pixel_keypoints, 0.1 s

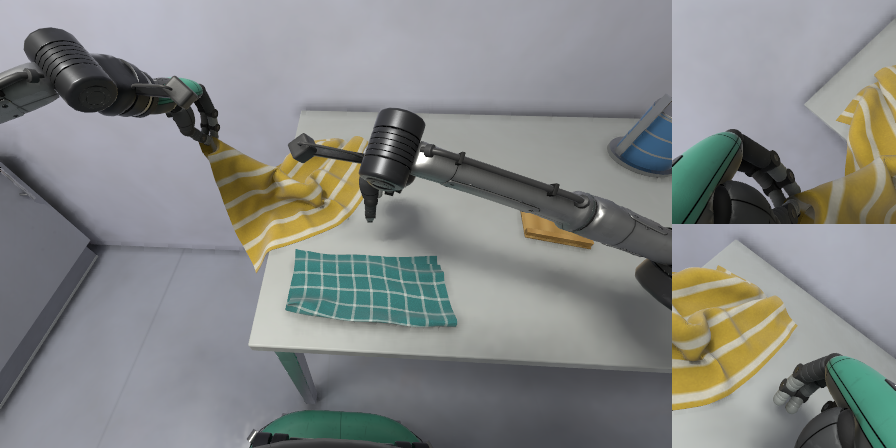R 63 -37 517, 1 62 79, 20 -77 60, 43, tips 15 18 124, 24 75 125, 6 76 126, -10 40 66, -22 39 60. L -230 -155 527, 3 47 88, -22 86 -45, 0, tips 17 -42 122, 24 -56 125, 6 -54 124, -10 -43 56, -22 -42 51. Base. Head 3 46. Camera 489, -1 -62 -79

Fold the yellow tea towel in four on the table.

R517387526513486525517451518t500500500i500499500m500500500l500500499 L335277500t501488495i499507498m500506497r500500500l501501500 B500500500
